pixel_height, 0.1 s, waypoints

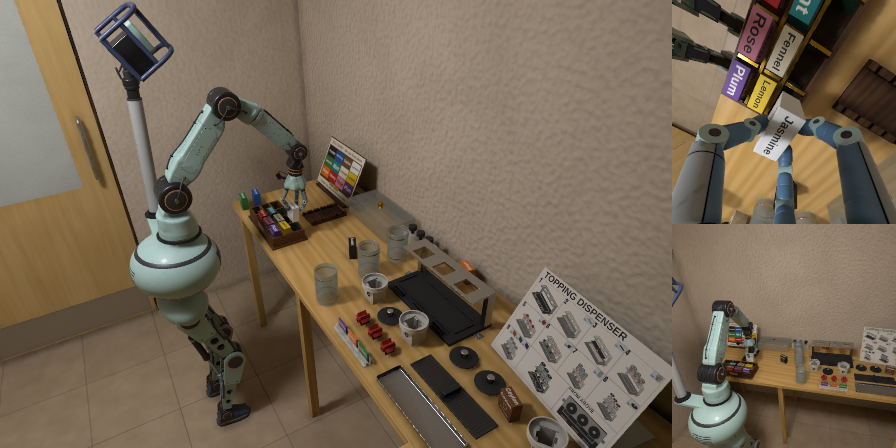R -220 981 1744, -11 99 -5, 88 12 45, 32, tips 0 -28 147, 17 13 145, -19 13 145. Base. Camera 1130, -2 53 85, 100 5 0

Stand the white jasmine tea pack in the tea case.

R294207141500498500486t500509497i495494497m504495498 B500500500
